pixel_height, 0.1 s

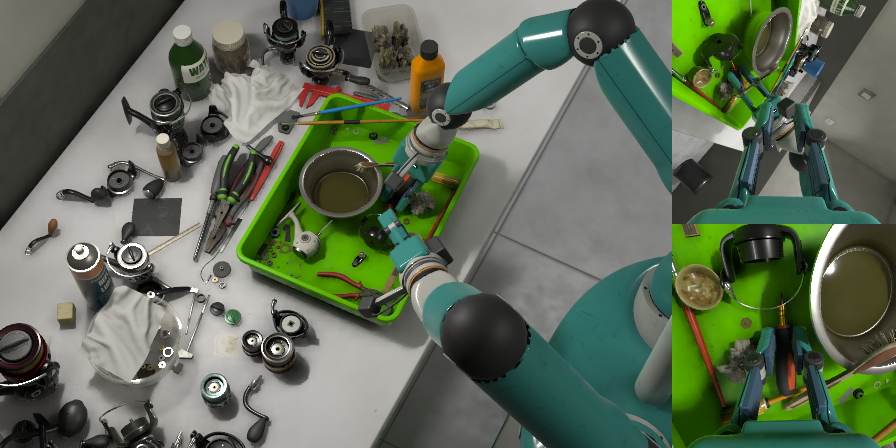R 57 1632 989, -34 93 -13, -80 -21 56, 18. L 47 1474 839, -29 44 85, -48 -84 27, 22. Camera 1658, -2 87 50, 100 3 0

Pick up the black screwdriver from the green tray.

R397194029508503495482 L393224184
